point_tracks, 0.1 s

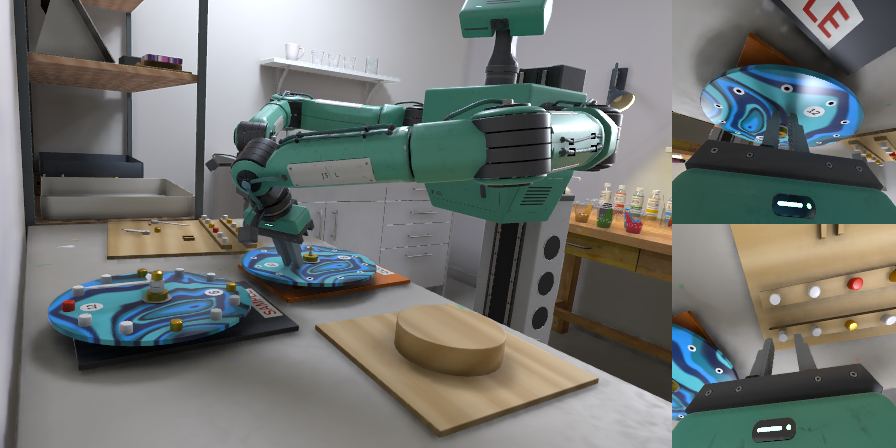R -203 7 1099, -8 98 19, -43 -21 88, 30. L -81 67 866, 20 76 62, -86 -17 48, 13. Base. Camera 292, 8 -98 -19
0: (251.3, 175.3, 1.076)
1: (252.1, 228.2, 1.077)
2: (246.4, 223.8, 1.121)
10: (273.6, 208.8, 0.791)
11: (284.5, 257.0, 0.874)
12: (298.9, 260.5, 0.858)
base: (0.000, 0.000, 0.000)

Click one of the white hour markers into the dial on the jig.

0: (251.2, 175.4, 1.074)
1: (252.0, 228.4, 1.075)
2: (246.3, 223.9, 1.119)
10: (273.7, 210.3, 0.792)
11: (284.6, 258.4, 0.875)
12: (298.9, 261.9, 0.859)
